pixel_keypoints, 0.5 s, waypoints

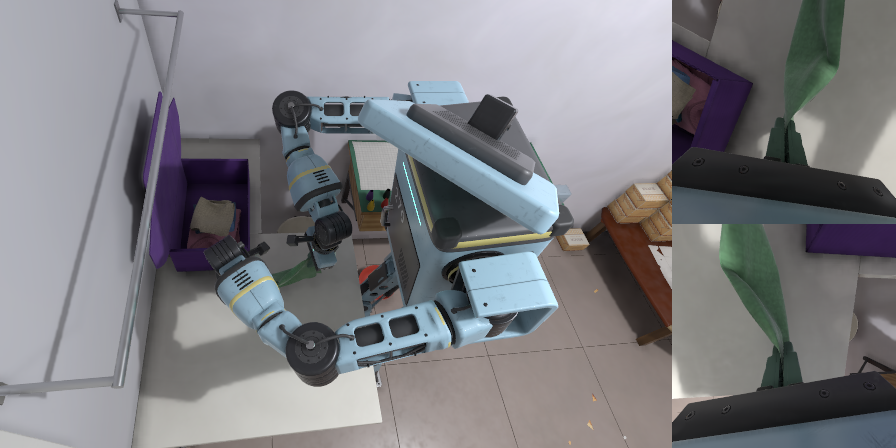R -72 108 1137, -32 47 82, -32 -87 37, 2. L -254 153 1078, -4 40 92, 34 87 -36, 2. Base. Camera 1139, 13 -55 -82

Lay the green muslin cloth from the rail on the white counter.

R488552525477582523474568524 L401589526410613523408597525 B500500500
